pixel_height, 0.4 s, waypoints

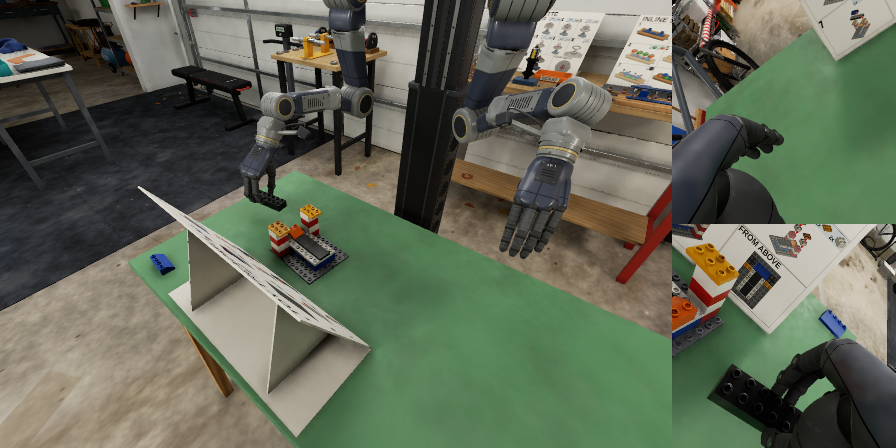R -207 487 723, 0 100 0, -55 0 -84, 26, tips 15 25 124, 24 66 125, 6 66 125, -10 42 57, -22 41 52. L 332 398 461, 0 100 0, 56 0 83, 96, tips 15 12 123, 21 -106 124, 4 -106 125, -13 -107 122, -28 -104 102. Base. Camera 563, -1 63 77, 100 2 0

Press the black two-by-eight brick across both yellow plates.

R277189111501445499485t503532488i498484495m500484494r499501499l500500500 B500500500
